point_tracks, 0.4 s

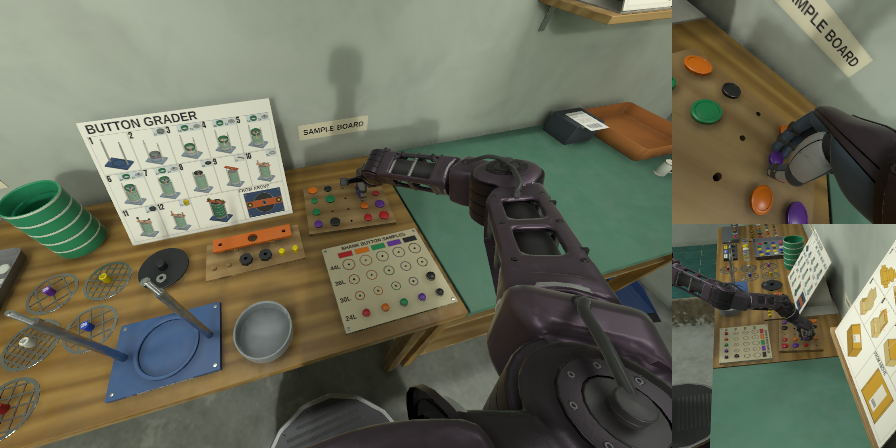R 75 -91 790, 0 63 78, -9 -78 62, 14, tips 12 23 105, 20 50 106, 6 50 106, -8 34 56, -18 33 50. Base. Head -20 51. Camera 582, 0 -63 -78
0: (363.9, 159.0, 0.697)
1: (361.2, 196.2, 0.780)
2: (359.5, 188.1, 0.801)
3: (0.012, 0.023, 0.105)
4: (0.020, 0.050, 0.106)
5: (0.006, 0.050, 0.106)
6: (-0.008, 0.034, 0.056)
7: (-0.018, 0.033, 0.050)
base: (0.000, 0.000, 0.000)
head: (-0.350, 0.889)

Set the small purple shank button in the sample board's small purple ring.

0: (364.3, 156.7, 0.688)
1: (361.4, 193.0, 0.775)
2: (360.3, 188.1, 0.788)
3: (0.014, 0.034, 0.102)
4: (0.020, 0.045, 0.104)
5: (0.005, 0.048, 0.104)
6: (-0.008, 0.034, 0.052)
7: (-0.017, 0.034, 0.047)
head: (-0.348, 0.889)
